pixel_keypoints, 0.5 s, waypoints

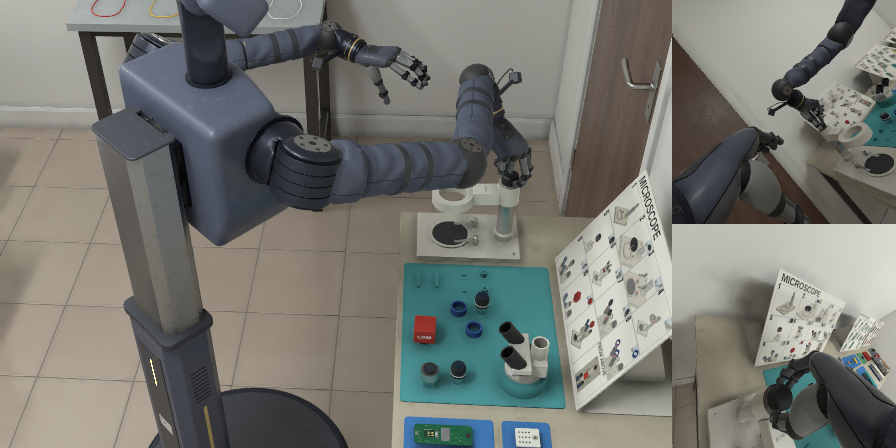R 377 -106 2038, 4 75 67, 63 50 -59, 34, tips 13 22 124, 24 70 126, 6 71 125, -10 43 56, -22 42 51. L 155 -305 2182, 59 76 26, -62 21 76, 96, tips 15 12 123, 21 -106 124, 4 -106 125, -13 -107 122, -28 -104 102. Base. Camera 2255, -3 -75 -66

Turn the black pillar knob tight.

R677358500658428492686424509t501497500i500505500m500504500r500497506l500497506 L536239500 B500500501
